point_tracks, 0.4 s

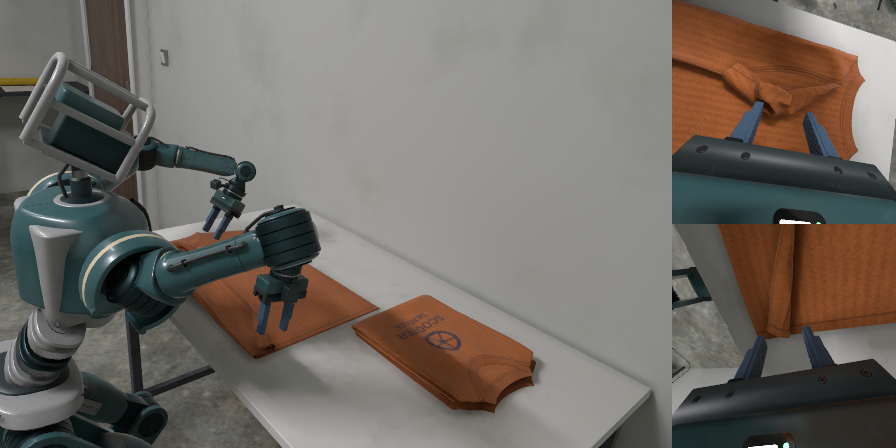R -140 227 1124, -23 95 23, 73 1 68, 50. L -376 23 1536, -49 87 -2, -64 -34 69, 57. Base. Camera 1491, 8 -93 -37
0: (282.8, 275.7, 1.096)
1: (258.6, 327.6, 1.101)
2: (284.5, 323.5, 1.148)
10: (230.4, 195.9, 1.538)
11: (205.1, 226.1, 1.563)
12: (217.1, 235.0, 1.510)
base: (0.000, 0.000, 0.000)

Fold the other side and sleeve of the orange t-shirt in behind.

0: (273.0, 276.4, 1.083)
1: (252.6, 329.5, 1.096)
2: (280.5, 322.1, 1.144)
10: (210.9, 191.3, 1.483)
11: (193.5, 225.5, 1.525)
12: (204.6, 233.8, 1.475)
